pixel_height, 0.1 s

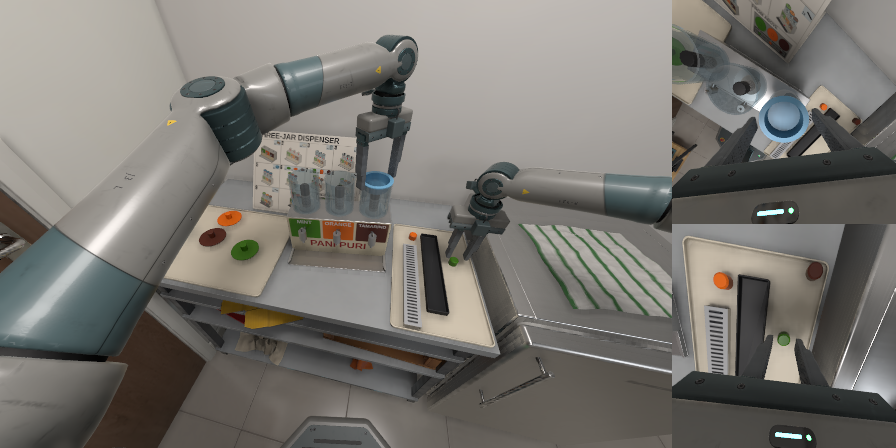R 372 532 446, 0 100 0, 98 0 -20, 41. L 110 314 529, 0 100 0, 83 0 56, 102. Base. Head 2 42. Camera 582, 0 67 74, 100 0 0

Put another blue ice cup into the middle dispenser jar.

R457253049 L376171285500500500500 B500500500
